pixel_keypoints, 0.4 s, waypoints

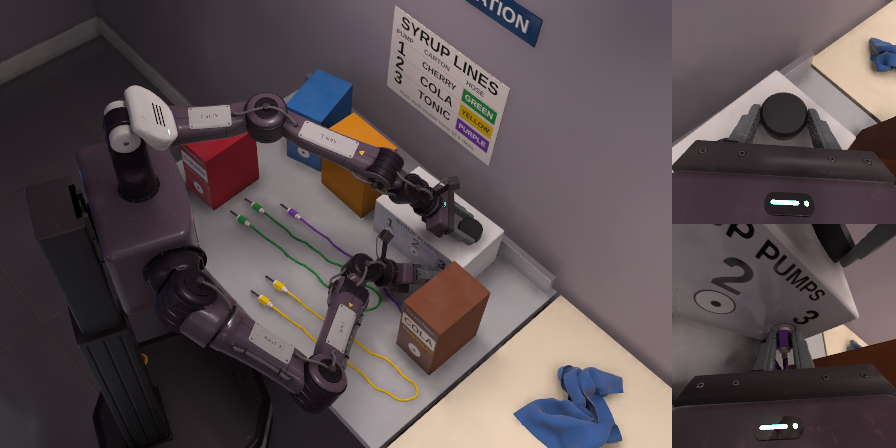R 234 124 1946, 88 8 48, 48 -4 -88, 19. L 313 10 1913, 75 43 50, -8 81 -58, 60. Base. Camera 1704, 2 -58 -81

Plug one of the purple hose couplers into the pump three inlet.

R556570501594572497599572505 L594474499629526500629490497 B500500501
